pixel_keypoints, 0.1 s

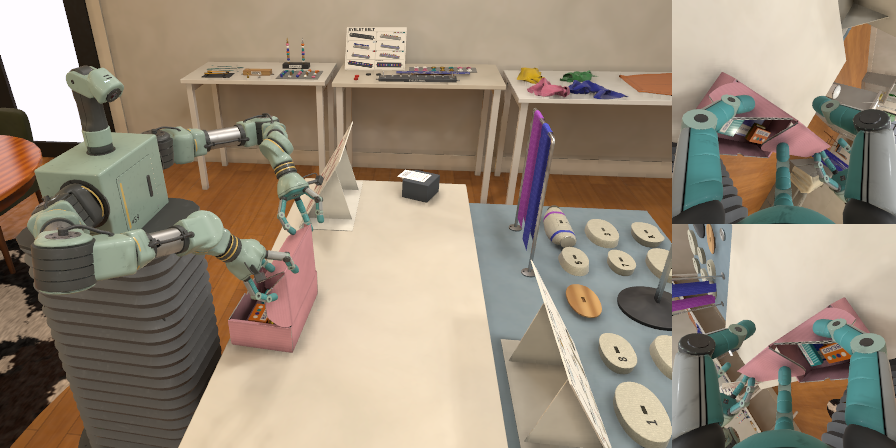R -134 124 1249, 59 45 67, -79 46 40, 74, tips 0 -45 147, 39 22 147, -39 24 147. L -79 3 1465, 38 91 -15, 77 -40 -50, 74, tips 0 45 146, 40 -22 146, -38 -24 146. Base. Camera 942, -2 -87 -48

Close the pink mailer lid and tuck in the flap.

R409553500456574507427587507t500500500i500500500m502501500 L458444503482498506456513495t500500500i499500500m502501500 B500500500
